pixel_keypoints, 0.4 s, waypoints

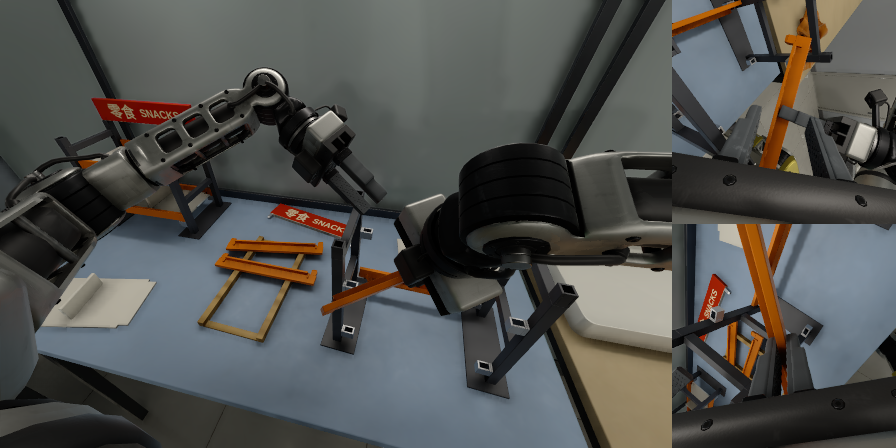R 105 69 369, -5 40 92, 37 86 -35, 7. L 48 -36 398, 70 71 2, 28 -26 -92, 46. Base. Head 24 39. Camera 547, 0 -77 -63

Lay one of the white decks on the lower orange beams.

R586592660563622594566643593 L410400510476480584459492563 B500500500
